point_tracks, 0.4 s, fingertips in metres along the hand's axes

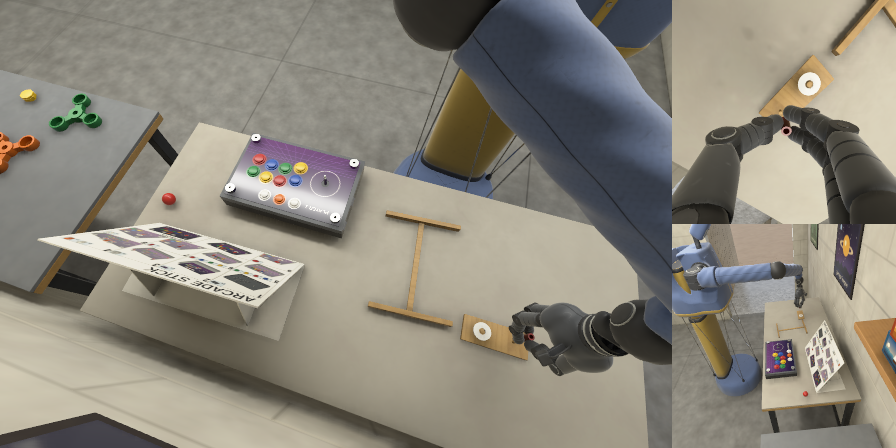R 395 237 621, 1 39 92, -38 -85 36, 1, tips 0 -12 176, 15 8 177, -15 15 178. Base. Camera 765, -1 -40 -92
0: (569.7, 335.8, 0.511)
1: (531.7, 344.0, 0.618)
2: (525.3, 333.7, 0.625)
3 thumb: (0.000, -0.012, 0.176)
4 index: (0.015, 0.008, 0.177)
5 middle: (-0.015, 0.015, 0.178)
base: (0.000, 0.000, 0.000)

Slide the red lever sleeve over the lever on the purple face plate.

0: (540.2, 295.6, 0.487)
1: (505.1, 311.0, 0.593)
2: (500.0, 300.9, 0.601)
3 thumb: (0.000, -0.009, 0.175)
4 index: (0.015, 0.009, 0.177)
5 middle: (-0.015, 0.010, 0.176)
base: (0.000, 0.000, 0.001)
